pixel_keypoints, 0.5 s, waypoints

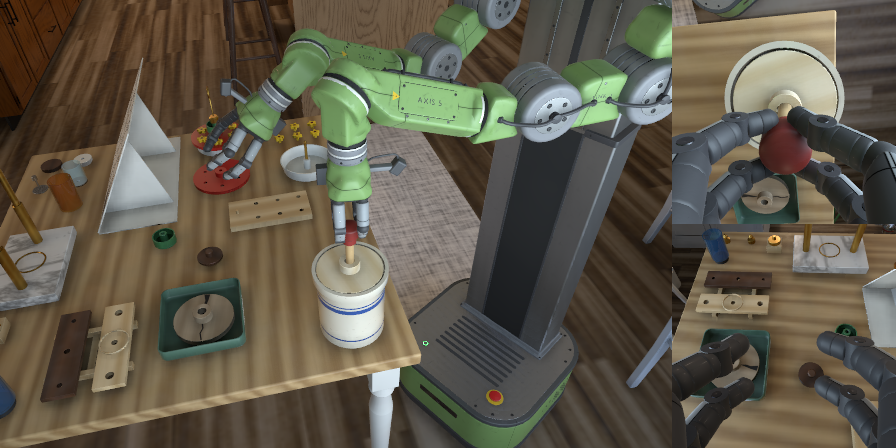R -221 -122 965, -68 66 31, -27 -62 73, 47, tips 18 -31 147, 18 31 147, -18 31 147, -18 -31 147. L 22 9 869, 3 75 66, 9 65 -75, 5, tips 21 9 144, 18 -12 144, -18 -11 144, -18 13 144. Base. Camera 831, -4 -75 -66

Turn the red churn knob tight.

R423333500385418498381388502t500500500i500501500m500500500r500500500 L512425503509513510518508496t498487494i500521489m500520490r500478489 B500500500
